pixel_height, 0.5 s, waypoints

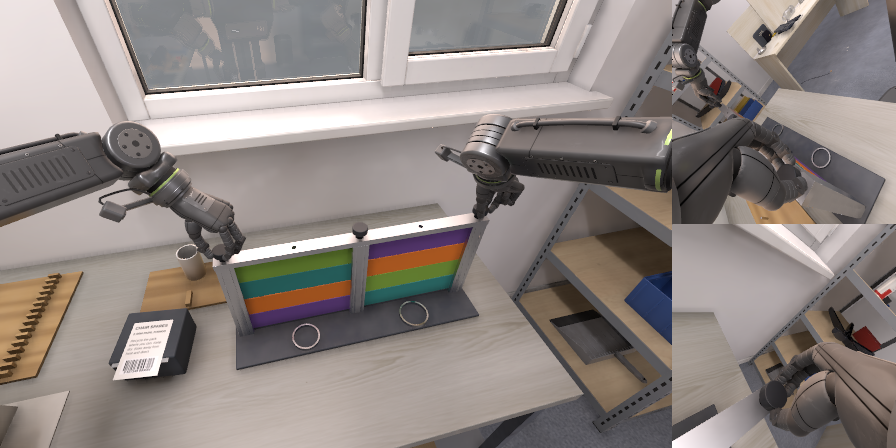R 291 404 501, 0 100 0, 77 0 64, 19, tips 8 25 104, 20 59 106, 5 54 104, -8 35 47, -18 35 43. L -199 403 386, 0 100 0, -99 0 14, 17, tips 19 -25 104, 20 -53 104, 5 -57 105, -8 -36 47, -18 -35 43. Base. Head -1 41. Camera 665, 0 66 75, 100 0 0

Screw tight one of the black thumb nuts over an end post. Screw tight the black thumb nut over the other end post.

R481208259499470500504t500499500i501504500m500502500r500499501l500500501 L219250260500469501506t500504500i500497501m500497500r500501500l500500500 B500500500 E499500
